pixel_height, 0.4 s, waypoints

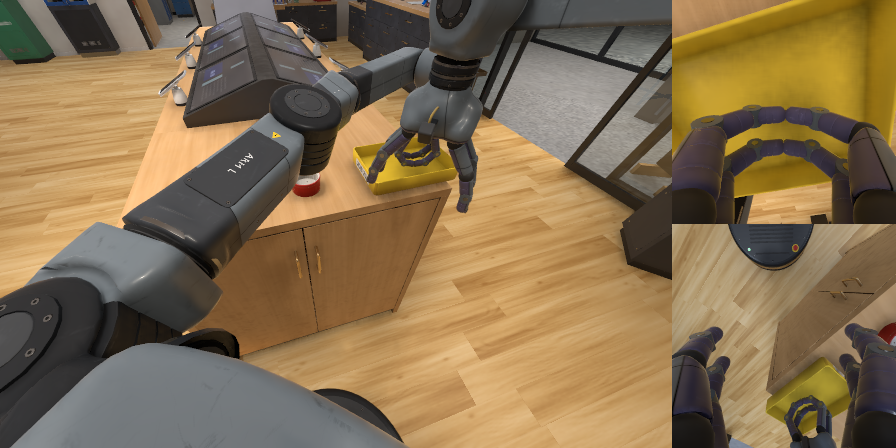R 160 301 379, 0 100 0, -88 0 47, 151, tips 22 -87 176, 22 87 176, -22 87 176, -22 -87 176. L 242 455 677, 0 100 0, 100 0 3, 0, tips 22 10 156, 22 -7 156, -22 -8 155, -22 7 155. Camera 484, 0 74 67, 100 0 0

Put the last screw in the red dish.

R417182183 L410156052t500497498i500505498m500503498r500496498
